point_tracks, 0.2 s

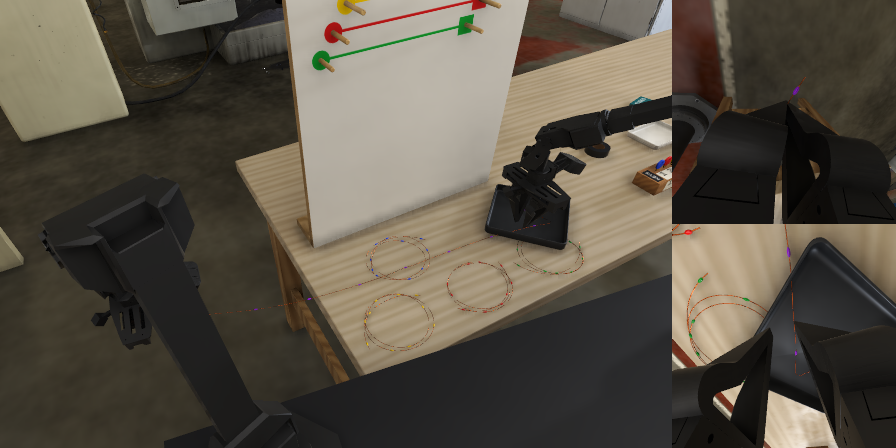R 410 -9 980, 4 76 64, -41 -58 71, 22. L -336 175 800, -6 55 83, -34 -79 51, 0. Camera 1476, -5 -74 -67
0: (535.7, 173.4, 0.903)
1: (529.0, 224.6, 0.965)
2: (515.5, 213.7, 0.995)
10: (124.8, 292.5, 0.700)
11: (146.5, 316.0, 0.805)
12: (147.9, 326.1, 0.795)

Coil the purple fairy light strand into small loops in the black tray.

0: (534.9, 174.6, 0.904)
1: (527.6, 226.0, 0.966)
2: (515.4, 214.7, 0.996)
